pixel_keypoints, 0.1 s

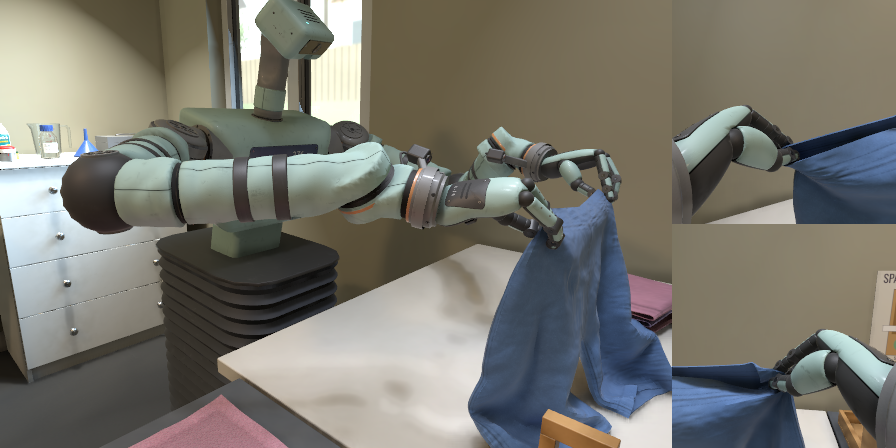R 221 8 449, 82 50 27, 43 -24 -87, 0, tips 12 32 105, 19 42 105, 2 40 105. L 390 -37 626, 17 81 -56, -71 49 50, 0, tips 14 -35 104, 18 -42 105, 4 -35 104. Base. Camera 366, 1 -97 -23

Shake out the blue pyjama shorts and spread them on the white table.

R604452534674544545691537549t504532484i496479488m503490494 L712396535740489541753479540t502473485i497521489m501507495 B500500500
